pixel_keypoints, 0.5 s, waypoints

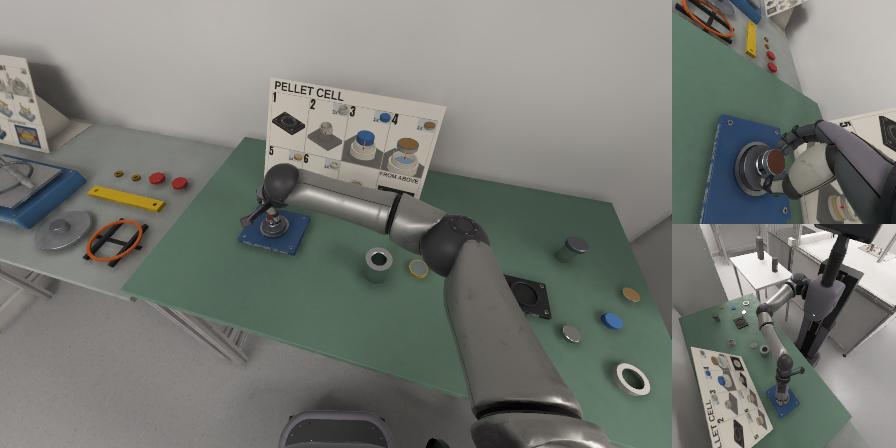R -154 -21 678, 0 62 79, -54 -66 52, 38, tips 13 14 104, 20 64 105, 5 65 105, -9 34 55. Base. Camera 583, 0 -62 -79

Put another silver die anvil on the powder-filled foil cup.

R448417456460491457450463467t500497500i500503500m500503500r500500500 B500500500
